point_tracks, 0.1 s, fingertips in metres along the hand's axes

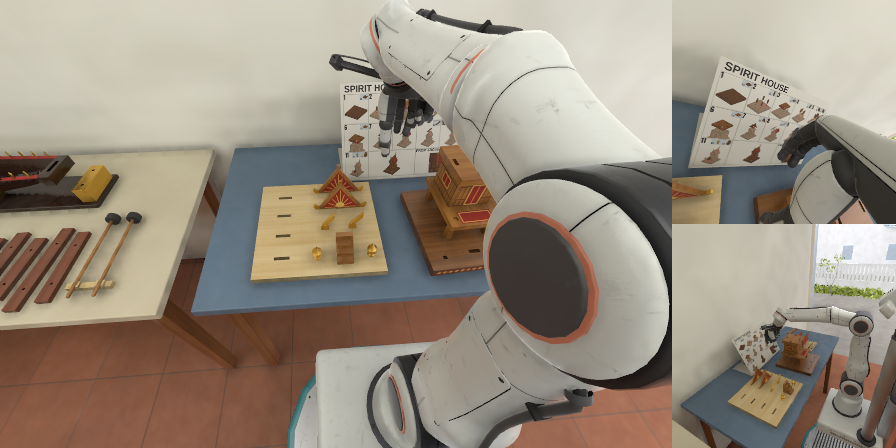R 150 -221 689, 5 63 78, 51 -68 52, 81, tips 22 14 177, 34 117 178, 8 116 178, -14 57 94, -30 56 84. Base. Head -4 51. Camera 615, 0 -63 -78
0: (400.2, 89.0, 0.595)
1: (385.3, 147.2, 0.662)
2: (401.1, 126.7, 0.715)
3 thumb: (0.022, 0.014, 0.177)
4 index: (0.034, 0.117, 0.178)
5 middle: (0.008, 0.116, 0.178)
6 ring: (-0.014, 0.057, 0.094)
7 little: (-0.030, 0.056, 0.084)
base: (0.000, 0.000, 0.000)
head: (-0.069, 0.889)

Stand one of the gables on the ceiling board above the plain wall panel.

0: (382.7, 95.4, 0.614)
1: (373.1, 150.1, 0.683)
2: (381.1, 132.2, 0.732)
3 thumb: (0.022, 0.022, 0.177)
4 index: (0.034, 0.105, 0.178)
5 middle: (0.009, 0.104, 0.178)
